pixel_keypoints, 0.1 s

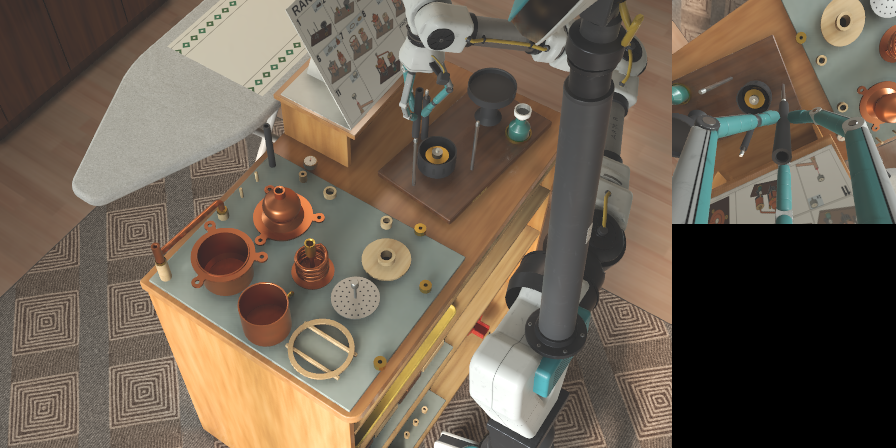R 164 -226 1818, 2 57 82, -100 -6 7, 11, tips 0 -13 199, 10 6 199, -10 6 199. Base. Camera 1615, -4 -58 -81

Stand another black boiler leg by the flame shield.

R581273502585335502574334502t500504499i495498498m505497498 B500500500
